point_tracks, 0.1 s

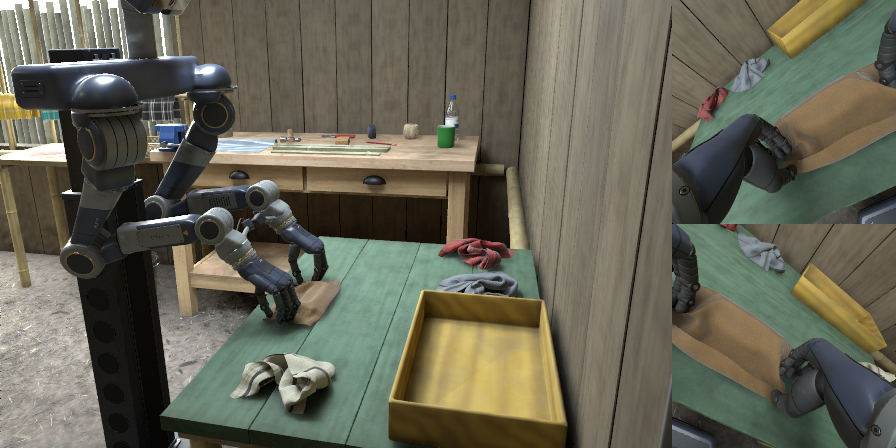R -126 194 1258, 7 93 36, 96 3 -26, 25, tips 15 26 124, 21 63 125, 4 68 125, -12 61 122, -28 62 109. L -69 137 1432, 3 97 24, -97 -3 26, 18, tips 15 -27 124, 21 -60 125, 4 -60 125, -13 -55 122, -28 -57 109. Base. Camera 580, -2 -95 -30
0: (271.7, 262.1, 1.215)
1: (267.9, 311.2, 1.264)
2: (287.1, 312.7, 1.252)
3: (0.015, 0.026, 0.124)
4: (0.021, 0.063, 0.125)
5: (0.004, 0.068, 0.125)
6: (-0.012, 0.061, 0.122)
7: (-0.028, 0.062, 0.109)
10: (305.0, 231.4, 1.403)
11: (299.9, 277.7, 1.436)
12: (314.3, 278.6, 1.427)
13: (0.015, -0.027, 0.124)
14: (0.021, -0.060, 0.125)
15: (0.004, -0.060, 0.125)
16: (-0.013, -0.055, 0.122)
17: (-0.028, -0.057, 0.109)
base: (0.000, 0.000, 0.000)

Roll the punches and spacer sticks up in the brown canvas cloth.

0: (271.7, 263.0, 1.216)
1: (267.4, 311.9, 1.265)
2: (287.7, 313.5, 1.253)
3: (0.015, 0.023, 0.124)
5: (0.004, 0.069, 0.125)
6: (-0.012, 0.060, 0.122)
10: (305.1, 232.3, 1.404)
11: (299.9, 278.5, 1.437)
12: (314.2, 279.4, 1.428)
13: (0.015, -0.026, 0.124)
14: (0.021, -0.059, 0.125)
15: (0.004, -0.059, 0.125)
16: (-0.013, -0.054, 0.121)
17: (-0.027, -0.056, 0.109)
